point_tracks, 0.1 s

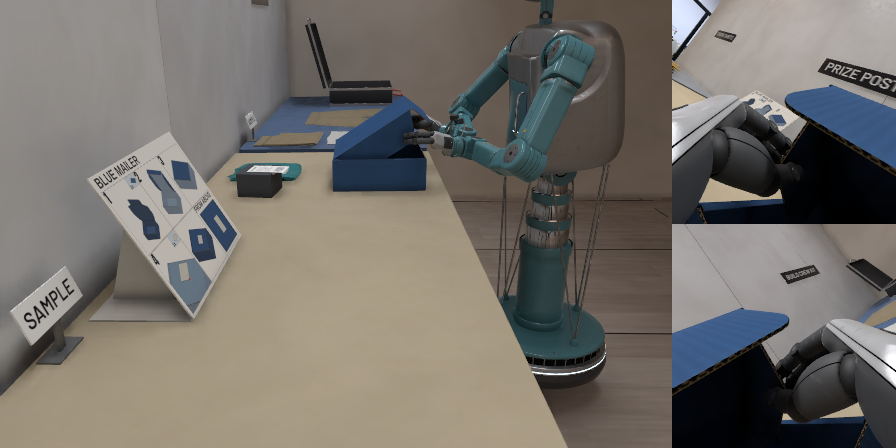R 229 -347 1978, -99 9 -14, -16 -61 78, 0, tips 17 41 123, 22 59 126, 5 52 122. L 216 -257 1725, -96 -5 26, 26 -3 96, 0, tips 17 -41 124, 22 -57 126, 4 -51 123. Base. Camera 503, -2 -94 -34
0: (434.4, 120.6, 1.995)
1: (401.8, 124.1, 1.970)
2: (400.3, 121.4, 1.986)
3: (0.017, 0.041, 0.123)
4: (0.022, 0.059, 0.126)
5: (0.005, 0.052, 0.122)
10: (446.8, 138.3, 1.694)
11: (406.9, 138.2, 1.735)
12: (406.0, 137.4, 1.716)
13: (0.017, -0.041, 0.124)
14: (0.022, -0.057, 0.126)
15: (0.004, -0.051, 0.123)
base: (0.000, 0.000, 0.000)

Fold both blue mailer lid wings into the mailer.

0: (434.5, 121.9, 1.994)
1: (402.0, 125.4, 1.968)
2: (400.5, 122.6, 1.983)
3: (0.009, 0.055, 0.117)
4: (0.020, 0.040, 0.117)
5: (0.005, 0.052, 0.123)
10: (446.6, 139.7, 1.697)
11: (406.9, 139.2, 1.739)
12: (405.9, 138.3, 1.720)
13: (0.009, -0.058, 0.116)
14: (0.020, -0.040, 0.118)
15: (0.005, -0.047, 0.121)
